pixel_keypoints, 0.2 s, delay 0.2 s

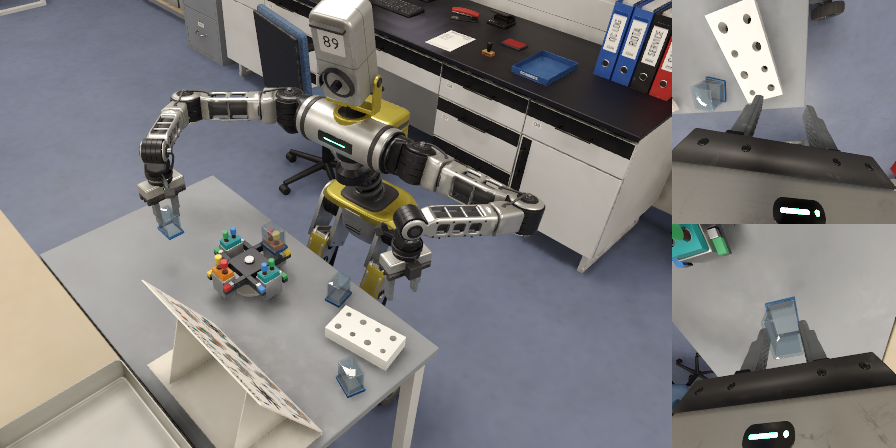R -456 -23 1636, -2 77 64, -73 43 -53, 40. L 155 156 1422, -1 77 64, 90 -27 35, 56. Base. Camera 1202, 2 -77 -64

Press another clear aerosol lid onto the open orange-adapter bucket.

R346443458360492458344503462 L569541500 B500500500
